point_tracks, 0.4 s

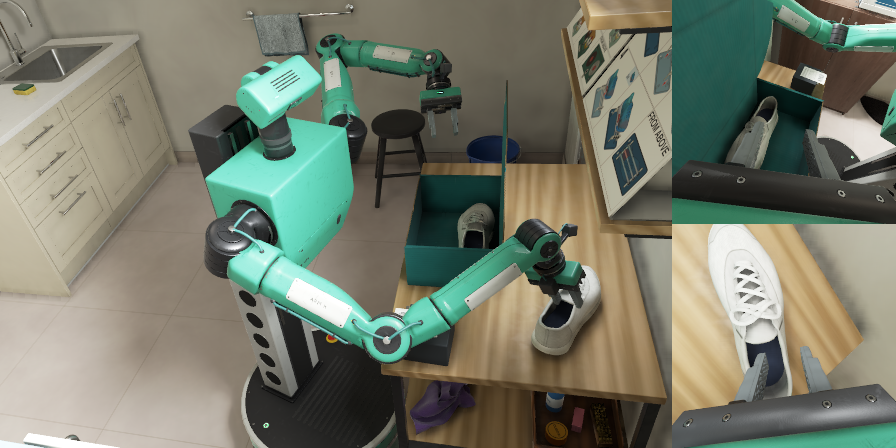R 524 172 1282, 52 67 53, 68 7 -73, 40. L 297 -254 1550, 6 95 -30, -99 10 10, 48. Base. Camera 1116, -13 -78 -61
0: (550.0, 265.7, 1.218)
1: (553.8, 296.9, 1.304)
2: (579.7, 301.3, 1.260)
10: (438.4, 91.7, 1.586)
11: (431.1, 131.8, 1.553)
12: (456.2, 129.0, 1.547)
base: (0.000, 0.000, 0.000)

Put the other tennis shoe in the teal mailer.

0: (555.0, 287.3, 1.241)
1: (558.4, 316.5, 1.327)
2: (583.9, 321.4, 1.283)
10: (438.5, 91.7, 1.586)
11: (431.1, 131.8, 1.553)
12: (456.3, 129.0, 1.546)
